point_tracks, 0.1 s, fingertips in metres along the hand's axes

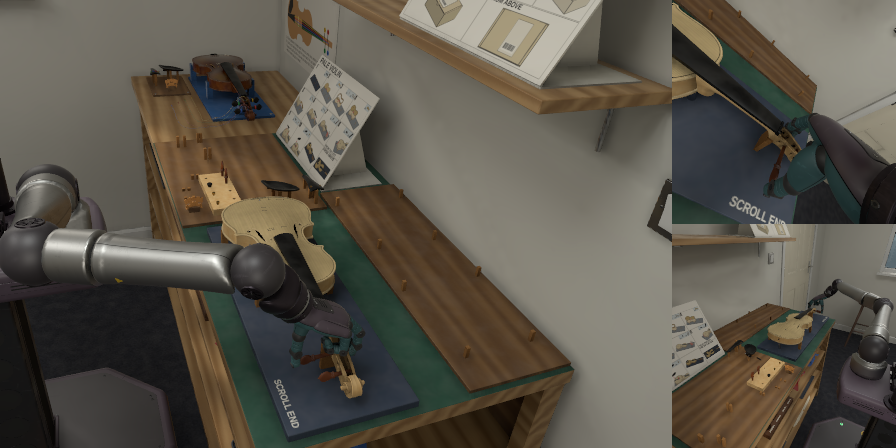R -23 217 982, -6 85 52, 92 -16 36, 83, tips 15 0 125, 24 98 126, 6 97 125, -10 40 65, -21 39 59. Base. Camera 775, 8 -85 -52
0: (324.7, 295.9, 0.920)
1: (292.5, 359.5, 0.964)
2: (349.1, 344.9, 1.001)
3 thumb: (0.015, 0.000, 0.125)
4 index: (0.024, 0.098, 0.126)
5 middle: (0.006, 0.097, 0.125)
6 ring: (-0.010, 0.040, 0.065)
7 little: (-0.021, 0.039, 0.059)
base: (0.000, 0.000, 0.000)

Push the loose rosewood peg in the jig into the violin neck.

0: (324.8, 295.8, 0.920)
1: (308.9, 355.2, 0.974)
2: (333.5, 348.8, 0.990)
3 thumb: (0.017, 0.039, 0.122)
4 index: (0.023, 0.078, 0.128)
5 middle: (0.006, 0.079, 0.124)
6 ring: (-0.010, 0.040, 0.063)
7 little: (-0.021, 0.039, 0.057)
